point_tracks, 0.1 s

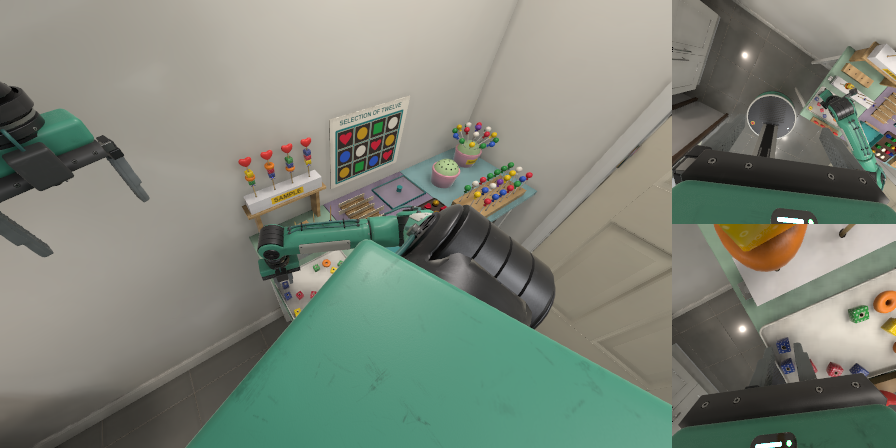R -165 183 814, 0 65 76, 95 -24 21, 29. L -323 -10 338, 0 66 75, 59 -60 53, 110. Camera 775, 0 -66 -75
0: (277.3, 259.7, 0.724)
1: (276.0, 282.3, 0.809)
2: (291.0, 277.9, 0.820)
10: (5.0, 132.1, 0.248)
11: (141.5, 189.7, 0.373)
12: (32.9, 247.7, 0.304)

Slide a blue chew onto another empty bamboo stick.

0: (277.7, 261.5, 0.733)
1: (276.6, 283.9, 0.818)
2: (291.4, 279.0, 0.829)
